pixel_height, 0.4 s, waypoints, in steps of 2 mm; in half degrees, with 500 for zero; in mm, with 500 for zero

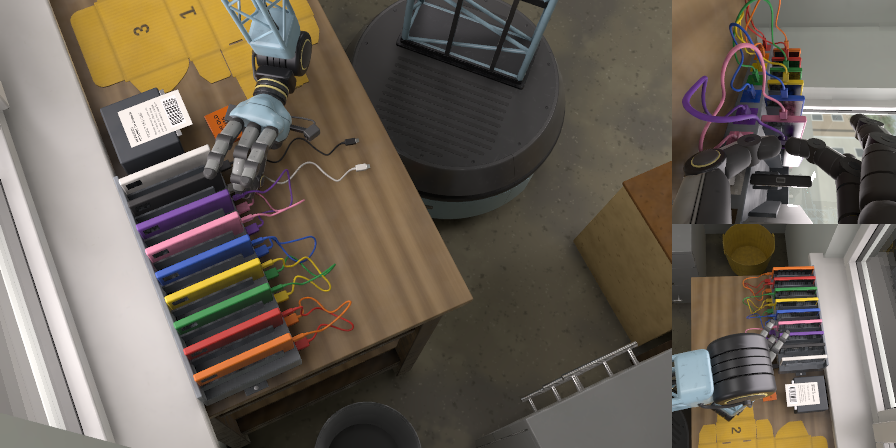R -159 1221 493, -25 4 -97, -5 -100 -3, 4, tips 0 -16 159, 30 95 176, 0 11 161, -30 94 176. Camera 2052, 0 94 34, 100 0 0

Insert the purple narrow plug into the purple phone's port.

R235193416500500501496t500520486i500499500m500469476r500500500
